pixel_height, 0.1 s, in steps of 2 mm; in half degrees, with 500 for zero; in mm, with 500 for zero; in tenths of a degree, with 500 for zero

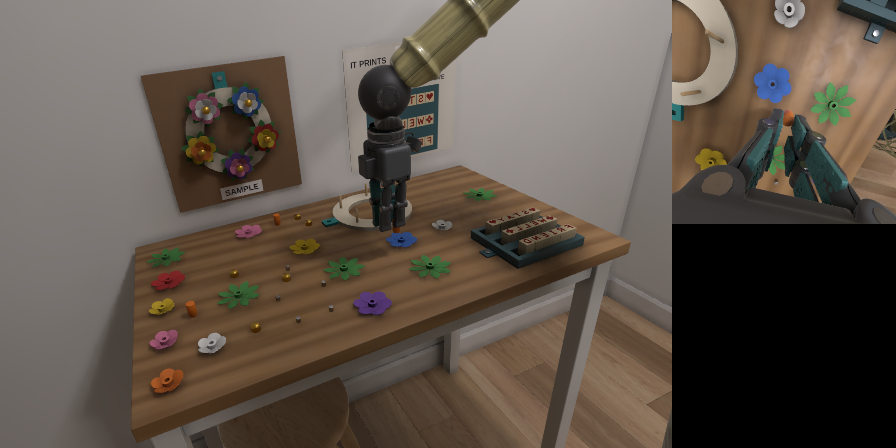R 67 369 715, 0 100 0, 39 1 -92, 14. Base. Camera 1235, -4 46 89, 100 9 0

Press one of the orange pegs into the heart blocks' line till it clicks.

R419209436500500500486 B500500500
